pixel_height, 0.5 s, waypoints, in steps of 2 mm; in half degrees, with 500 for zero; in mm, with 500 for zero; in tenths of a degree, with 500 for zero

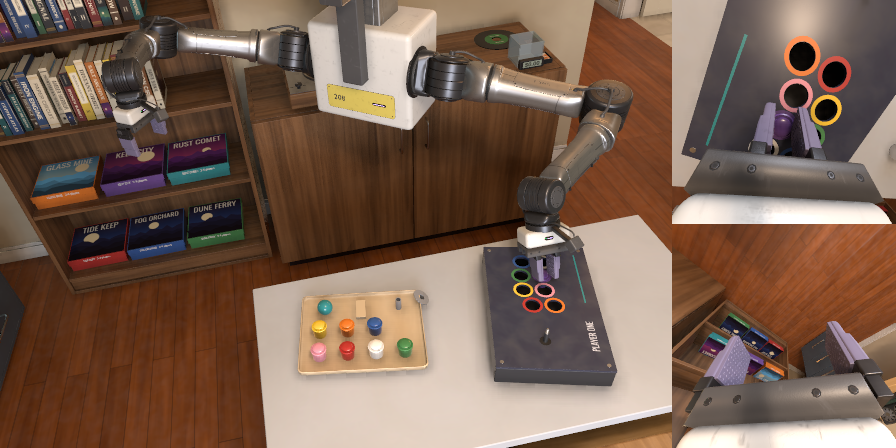R -546 770 1232, 1 100 -2, -43 -2 -90, 94. L 359 963 881, 7 91 -40, -99 0 -17, 23. Base. Camera 1860, -6 66 75, 100 10 0

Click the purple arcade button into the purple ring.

R145139545 L544271448500500500515 B500500500
